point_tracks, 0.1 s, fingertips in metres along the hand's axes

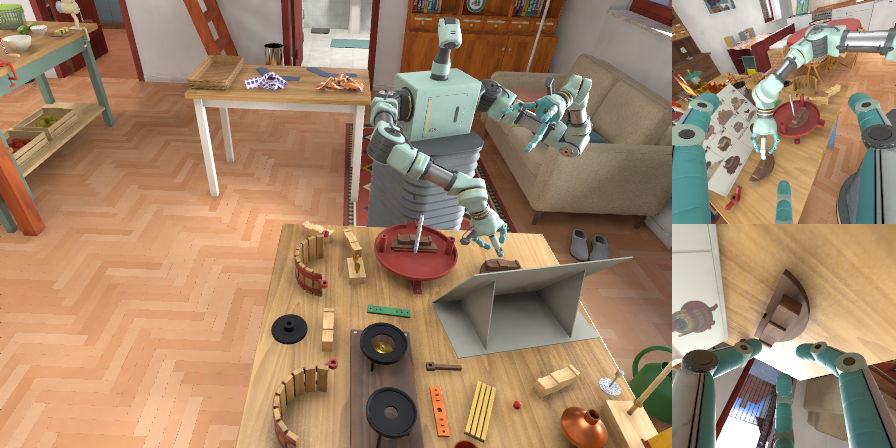R 504 68 1325, 50 67 55, -6 -61 79, 41, tips 0 -36 147, 20 12 146, -23 13 147. L 589 -303 1303, -80 56 -23, -60 -69 41, 142, tips 0 82 147, 71 -41 147, -71 -41 147. Base. Camera 940, 3 -79 -61
0: (483.0, 219.0, 1.259)
1: (498.1, 251.0, 1.301)
2: (491.1, 238.4, 1.349)
3 thumb: (0.000, -0.036, 0.147)
4 index: (0.020, 0.012, 0.146)
5 middle: (-0.023, 0.013, 0.147)
10: (551.0, 106.3, 1.331)
11: (504.8, 110.1, 1.336)
12: (545.8, 141.2, 1.270)
13 thumb: (0.000, 0.082, 0.147)
14 index: (0.071, -0.041, 0.147)
15 middle: (-0.071, -0.041, 0.147)
base: (0.000, 0.000, 0.000)

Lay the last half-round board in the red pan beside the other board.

0: (483.9, 223.2, 1.267)
1: (499.1, 254.8, 1.309)
2: (492.1, 242.2, 1.357)
10: (551.0, 106.2, 1.331)
11: (504.8, 110.1, 1.336)
12: (545.7, 141.2, 1.270)
